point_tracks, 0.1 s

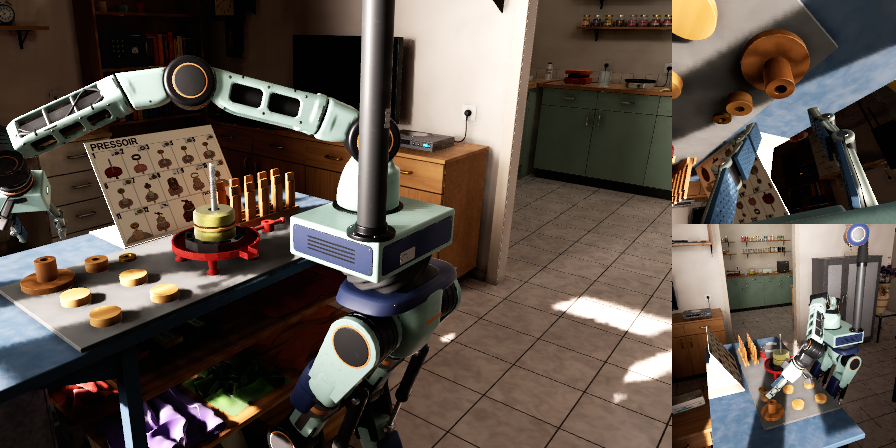R -639 16 1221, -17 52 84, -96 8 -25, 66. Base. Camera 1363, 1 -94 -33
0: (24.3, 200.0, 1.121)
1: (61.8, 228.9, 1.232)
2: (18.5, 232.3, 1.210)
base: (0.000, 0.000, 0.000)

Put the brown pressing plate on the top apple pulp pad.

0: (24.1, 205.6, 1.124)
1: (60.4, 233.8, 1.235)
2: (17.0, 237.2, 1.212)
